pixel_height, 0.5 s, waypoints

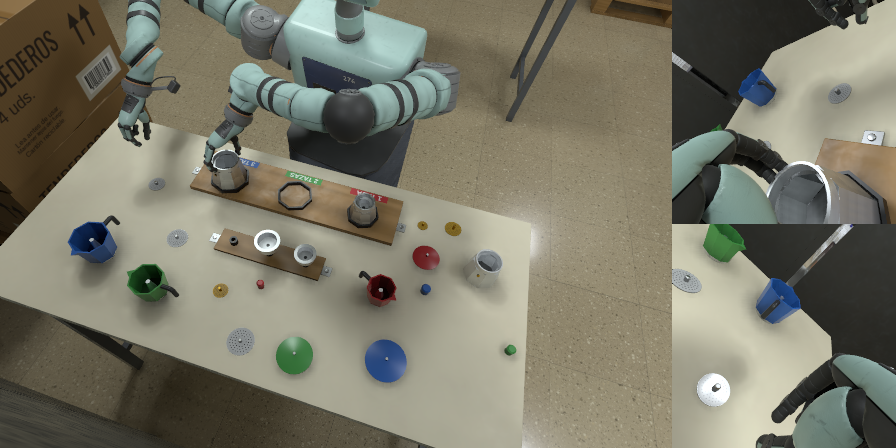R -455 734 723, 0 100 0, -51 0 -86, 6, tips 13 26 104, 13 52 105, 6 37 63. L -242 741 673, 0 100 0, 72 0 69, 60, tips 12 -4 104, 18 -77 105, 3 -76 105. Base. Camera 821, 4 83 55, 100 -4 0

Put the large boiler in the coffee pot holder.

R141139086500500500499t500500500i500500500m500500500 L222152100500501499517t500510500i500494500m500493500 B500500500
